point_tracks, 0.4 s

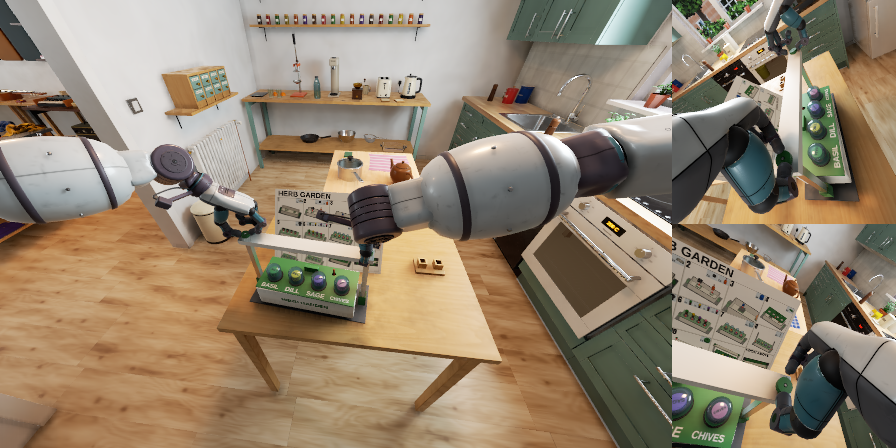R 92 78 607, -1 75 66, 43 -59 68, 18, tips 24 31 133, 25 85 135, 8 54 92. L -266 31 665, 0 76 65, -98 14 -15, 7, tips 27 -38 133, 27 -77 135, 9 -54 84. Base. Camera 712, 0 -76 -65
0: (374.4, 217.6, 0.528)
1: (366.5, 256.5, 0.594)
2: (371.0, 247.0, 0.620)
3: (0.024, 0.031, 0.133)
4: (0.025, 0.085, 0.135)
5: (0.008, 0.054, 0.092)
10: (233.4, 200.0, 0.587)
11: (240.7, 234.0, 0.663)
12: (250.2, 232.7, 0.667)
13: (0.027, -0.038, 0.133)
14: (0.027, -0.077, 0.135)
15: (0.009, -0.054, 0.084)
base: (0.000, 0.000, 0.000)

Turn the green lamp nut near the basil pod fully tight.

0: (374.6, 217.8, 0.529)
1: (366.7, 256.6, 0.595)
2: (371.2, 247.2, 0.620)
3: (0.024, 0.032, 0.133)
5: (0.008, 0.054, 0.093)
10: (234.3, 200.6, 0.588)
11: (243.0, 233.8, 0.666)
12: (249.6, 233.9, 0.666)
13: (0.025, -0.052, 0.127)
14: (0.029, -0.063, 0.128)
15: (0.009, -0.054, 0.080)
